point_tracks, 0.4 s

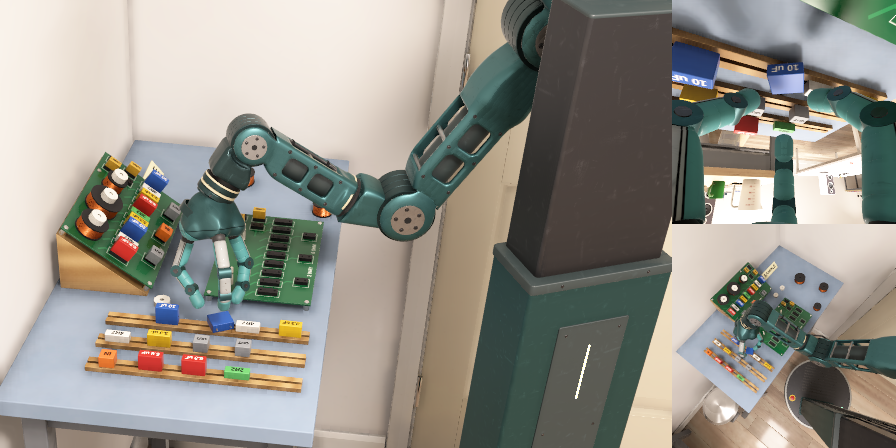R -175 111 1506, 8 99 9, 97 -6 -22, 47, tips 0 -32 152, 28 16 152, -27 16 152. Base. Camera 949, 7 -85 -52
0: (210.8, 217.4, 1.495)
1: (197.0, 298.1, 1.513)
2: (239.5, 296.1, 1.498)
3: (0.000, -0.032, 0.152)
4: (0.028, 0.016, 0.152)
5: (-0.027, 0.016, 0.152)
base: (0.000, 0.000, 0.000)

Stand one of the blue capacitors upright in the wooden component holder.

0: (208.6, 217.5, 1.495)
1: (197.6, 299.0, 1.511)
2: (240.9, 294.7, 1.501)
5: (-0.028, 0.016, 0.152)
